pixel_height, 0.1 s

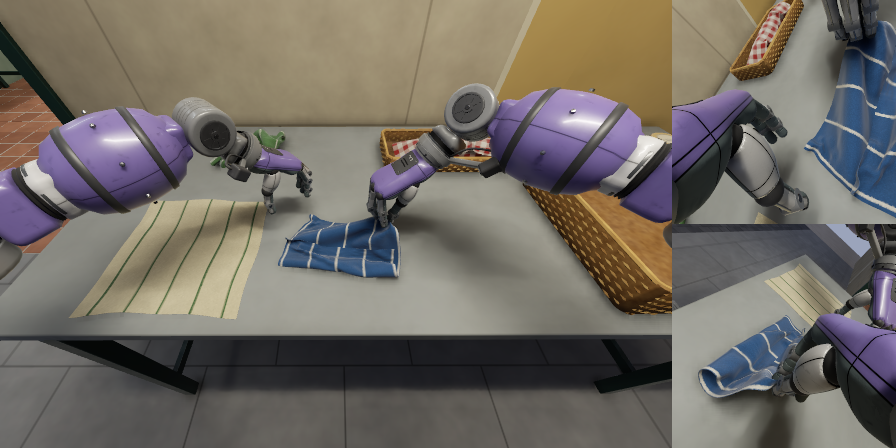R 101 374 341, -1 100 0, -98 -1 -17, 0, tips 15 43 126, 21 54 127, 4 51 126, -13 47 122. L -100 382 407, 0 100 0, -76 0 -65, 70, tips 15 -4 124, 21 -89 126, 4 -89 125, -13 -90 122. Base. Head 0 49. Camera 461, 0 75 66, 100 0 0

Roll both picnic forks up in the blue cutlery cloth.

R387219090500500500501t502523491i499486495m501493496r500500500 L289197080500483500501t500501500i501500500m500500500r500501500 B500500500
